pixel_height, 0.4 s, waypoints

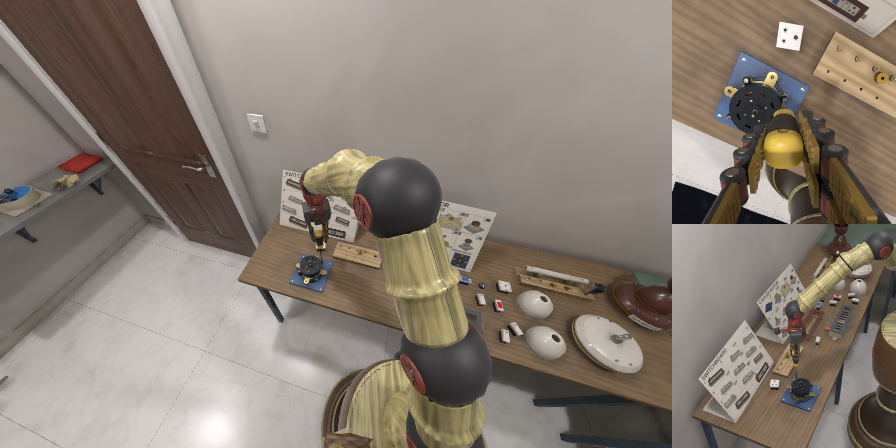R -64 712 531, 1 100 0, 97 -1 22, 31. Base. Camera 958, 0 77 64, 100 0 0

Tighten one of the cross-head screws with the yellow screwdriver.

R319236246500500500491 B500500500
